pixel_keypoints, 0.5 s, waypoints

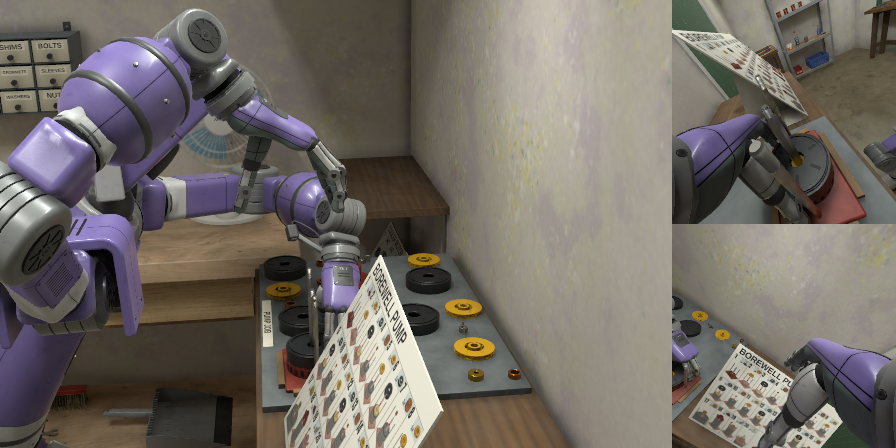R -59 -28 1037, 3 94 33, 99 -6 9, 96, tips 15 -12 123, 21 106 124, 4 106 125, -13 107 122. L -16 202 1401, -15 95 29, -19 -32 93, 96, tips 15 12 123, 24 -106 124, 6 -106 126, -10 -40 66. Base. Camera 707, -3 -94 -33

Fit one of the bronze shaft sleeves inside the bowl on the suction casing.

R447322500 L499517483t500500500i500500501m500500500r500500500 B500500500
